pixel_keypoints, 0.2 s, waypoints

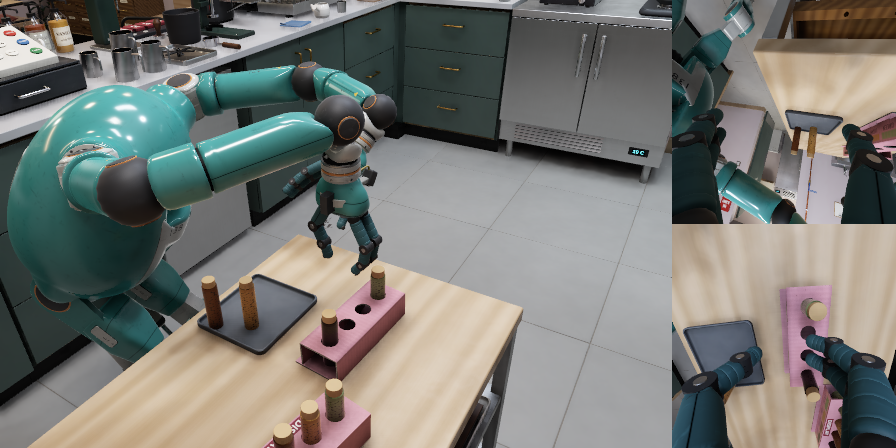R 13 53 914, 3 86 52, 80 28 -52, 48, tips 0 -33 145, 12 32 146, -12 32 147. L -41 -39 1142, -56 83 -4, 73 47 -50, 126, tips 0 75 145, 12 -74 147, -12 -74 147. Base. Camera 1491, -3 -86 -52

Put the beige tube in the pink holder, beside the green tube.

R474455496462542495493560498t500501500i500500500m500500500 L512399500t500499500 B500500500
